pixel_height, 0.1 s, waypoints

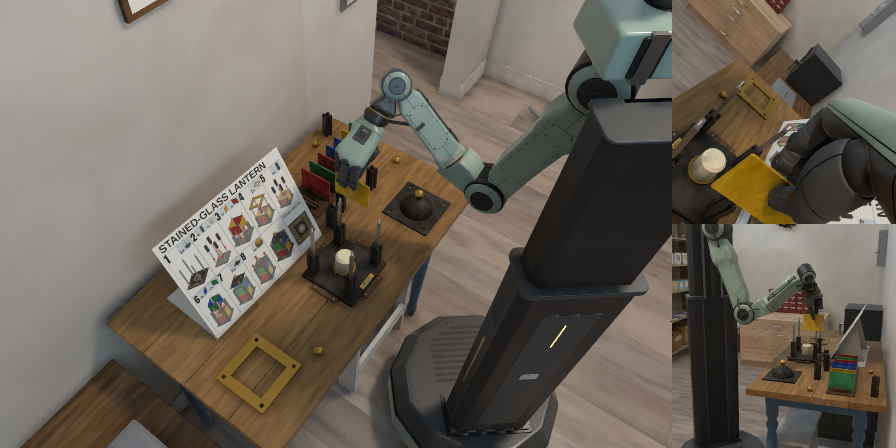R 47 1033 937, -17 99 1, -59 -10 -81, 0, tips 19 47 148, 31 63 150, 8 64 149, -13 52 68. Base. Camera 1285, 0 79 61, 100 -1 0

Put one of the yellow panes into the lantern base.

R358188241494499503500t502518493i498491497m499492496r500499500 B500500500
